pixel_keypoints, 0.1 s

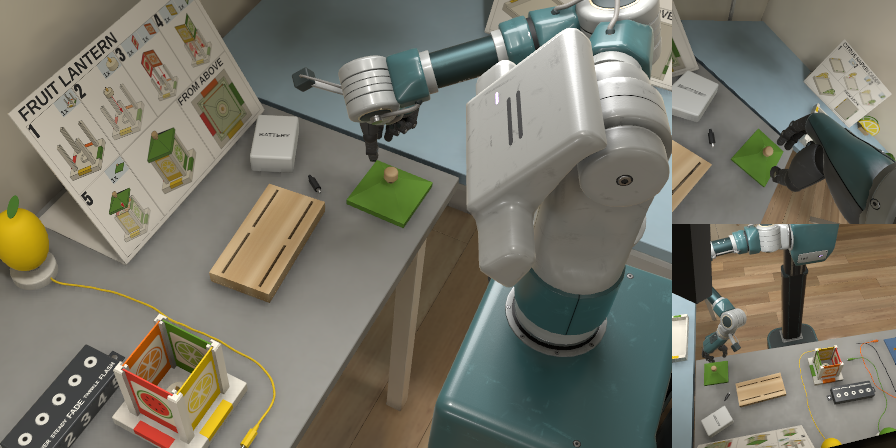R 66 -127 1333, 0 66 76, 35 -71 61, 34, tips 15 23 125, 23 71 126, 6 72 126, -10 40 66, -22 39 60. Base. Camera 1092, 0 -65 -76

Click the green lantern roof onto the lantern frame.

R556297531547401529557365530t500500500i500500500m500499500r500501500l500500500 B500500500
